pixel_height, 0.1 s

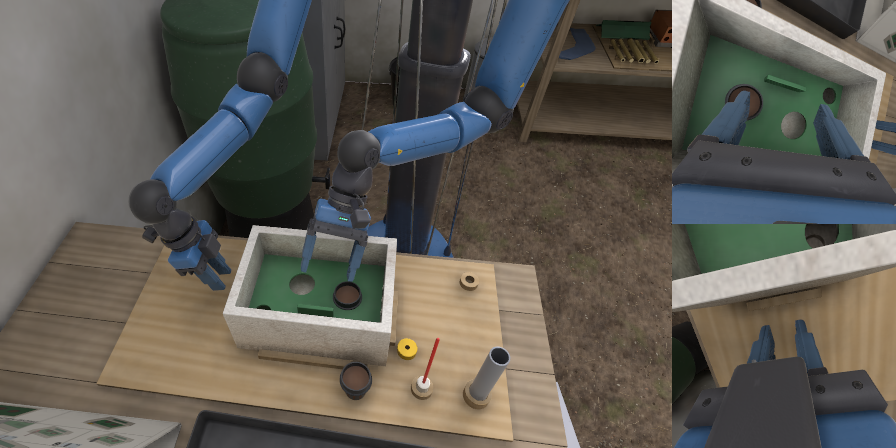R -254 752 510, 31 95 -5, -15 0 -99, 28. L -30 685 481, -26 82 -51, -96 -27 7, 78. Base. Camera 850, -2 76 65, 100 2 0

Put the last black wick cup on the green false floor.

R219276098 L316268179507461526500 B500500500
